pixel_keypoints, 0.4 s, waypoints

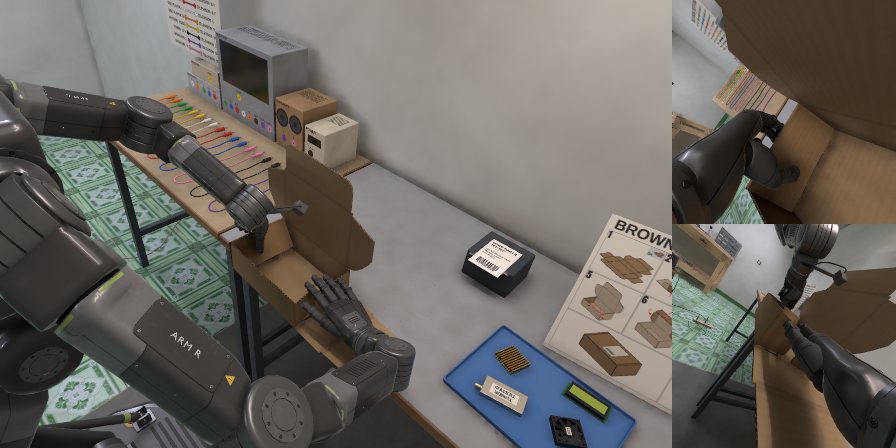R -18 219 951, -30 36 88, -40 -89 23, 30, tips 55 104 75, 27 144 97, 5 153 103, -17 144 98, -40 124 84. L -184 38 1075, -7 73 68, 17 68 -71, 40, tips 16 -17 125, 23 -80 125, 6 -64 124, -10 -41 64, -21 -40 58. Base. Camera 1555, 6 -79 -61

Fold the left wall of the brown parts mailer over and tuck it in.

R507641507493674504485645504t500500500i504492508m500500500r497498502l499492508 L419463503422529508421512495t499490499i500503500m500504500r500500499l500500500 B500500500
